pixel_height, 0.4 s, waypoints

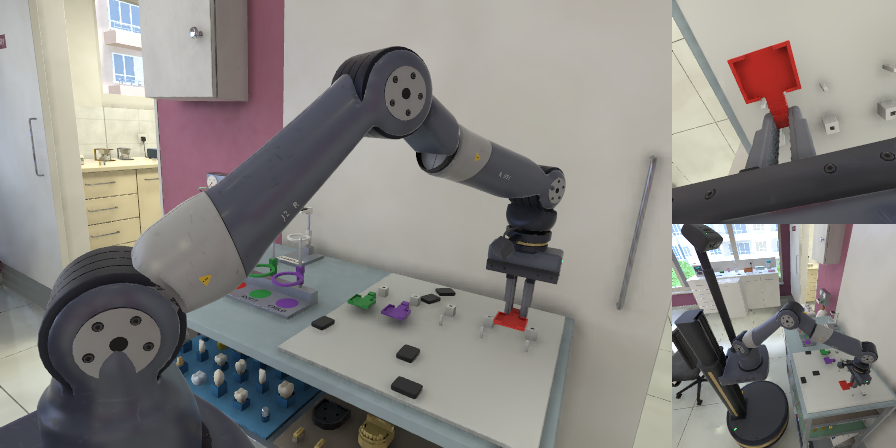R 333 305 651, 2 100 3, -84 0 55, 13. Base. Camera 383, 1 24 97, 100 -4 0

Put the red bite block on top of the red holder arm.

R440271123500500500487 B500500500
